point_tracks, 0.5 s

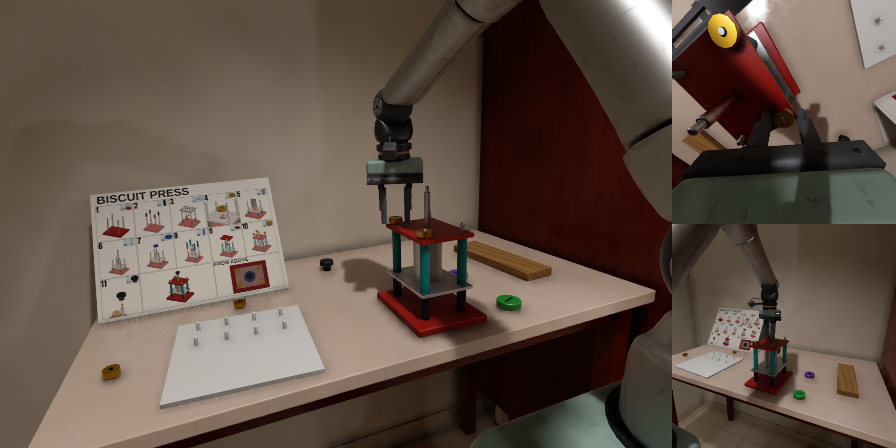R 125 -14 813, 6 97 24, -99 3 15, 36. Base. Camera 387, -6 -97 -24
0: (393.2, 158.4, 0.784)
1: (408.4, 215.9, 0.809)
2: (381.2, 216.7, 0.818)
base: (0.000, 0.000, 0.000)

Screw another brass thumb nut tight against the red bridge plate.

0: (393.3, 158.6, 0.784)
1: (400.6, 213.6, 0.835)
2: (388.5, 219.6, 0.791)
